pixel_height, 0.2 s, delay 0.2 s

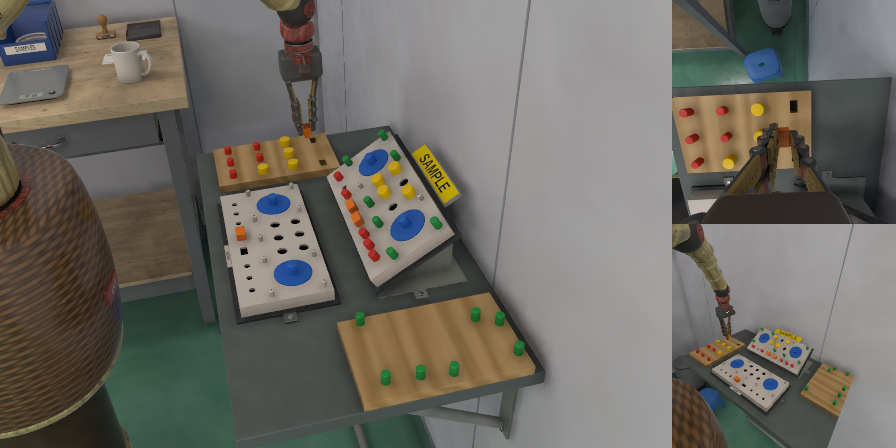R -104 758 1422, 1 100 0, 97 -1 23, 17. Base. Camera 848, -3 60 80, 100 4 0

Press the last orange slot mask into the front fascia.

R292138100499500501483
